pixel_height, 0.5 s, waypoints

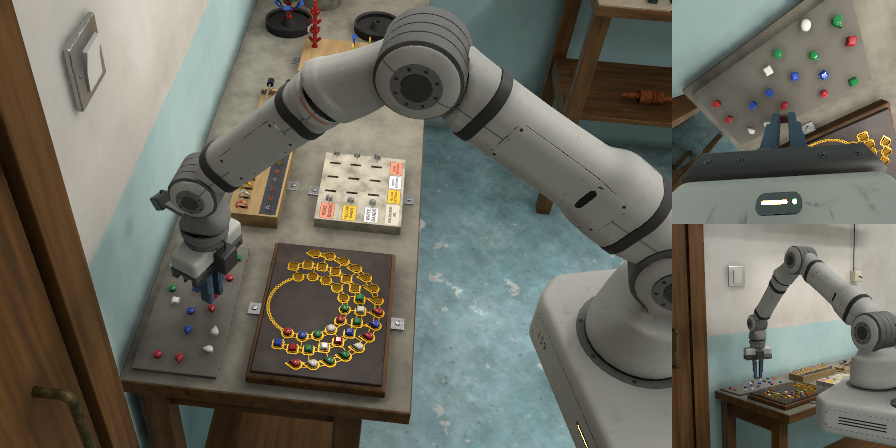R -163 936 786, 0 100 0, 52 0 85, 11. Base. Camera 995, 2 70 71, 100 -3 0

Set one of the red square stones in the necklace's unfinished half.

R280261059501464499489 B500500500
